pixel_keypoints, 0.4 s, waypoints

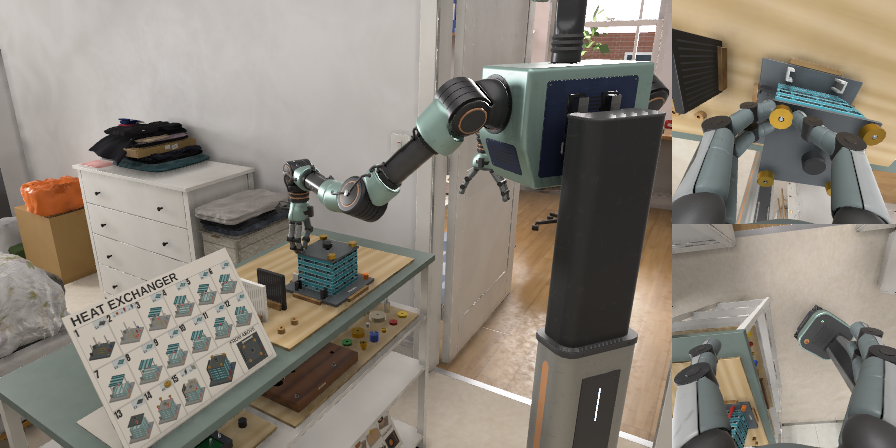R 508 -103 1834, 4 94 33, 79 18 -59, 126, tips 0 -80 143, 12 78 144, -12 79 144. L -103 68 1626, 3 94 34, 43 -32 84, 16, tips 0 16 144, 12 -17 146, -12 -17 145. Base. Camera 759, -3 -94 -33

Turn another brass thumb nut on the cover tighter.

R647403499626450500666459500t500501500i500500500m500499500 L464477499469533491463534507t500482492i500519492m500513495 B501500500
